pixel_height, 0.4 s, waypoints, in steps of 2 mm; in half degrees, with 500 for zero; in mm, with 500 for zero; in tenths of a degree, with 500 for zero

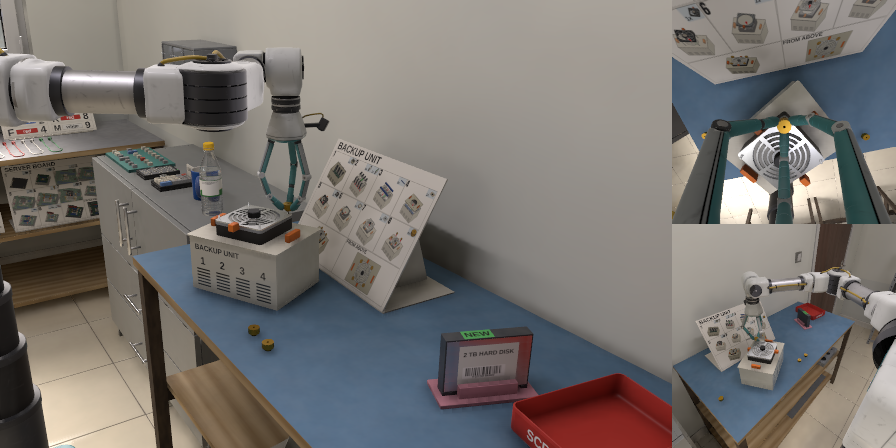R -102 458 1367, 0 100 0, -18 0 -98, 16, tips 0 -14 198, 13 7 199, -12 7 198. Base. Camera 1463, 0 35 94, 100 -1 0

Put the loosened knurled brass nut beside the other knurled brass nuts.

R287194513500500500485t500511496i479489491m516493494
